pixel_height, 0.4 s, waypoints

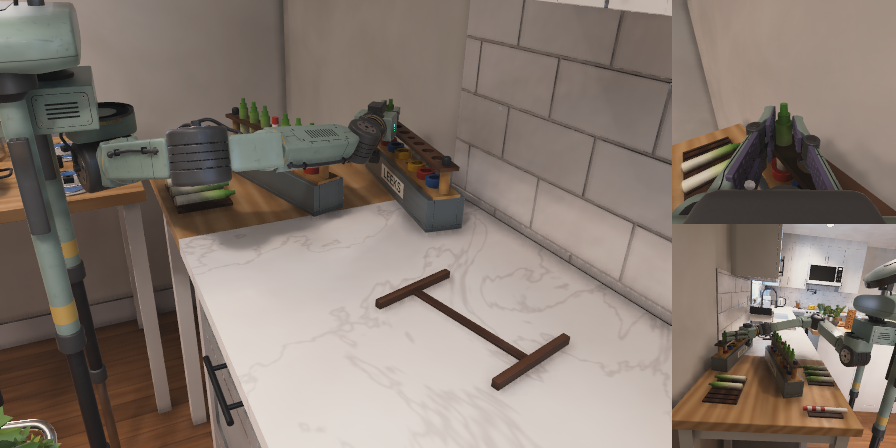R 128 351 1329, 32 0 95, 95 0 -32, 21. Base. Camera 512, 0 44 90, 100 -1 0

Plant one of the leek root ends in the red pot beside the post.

R388112157500500500498 B500500500
